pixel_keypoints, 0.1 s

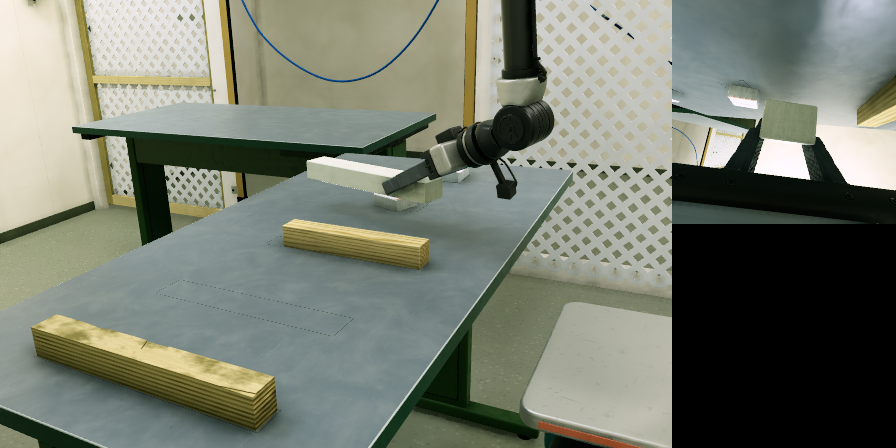R 119 -75 1168, -59 27 76, -72 25 -65, 51. Camera 1138, -4 -94 -32

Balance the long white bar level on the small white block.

R624404540591428538569437548
